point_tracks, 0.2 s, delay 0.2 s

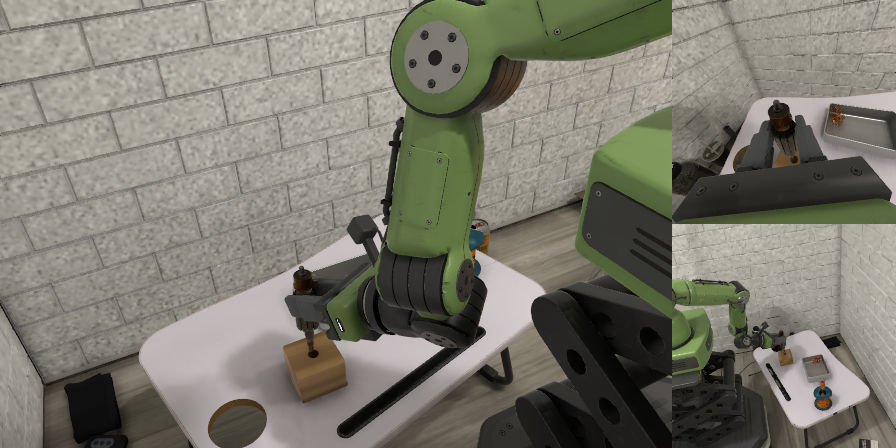R -38 95 715, -68 5 74, 63 -46 62, 32. Camera 900, -7 -83 -56
0: (373.2, 300.6, 0.626)
1: (292.6, 307.3, 0.698)
2: (319.2, 285.4, 0.731)

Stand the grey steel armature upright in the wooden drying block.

0: (374.3, 308.1, 0.633)
1: (302.8, 306.8, 0.715)
2: (312.9, 298.3, 0.728)
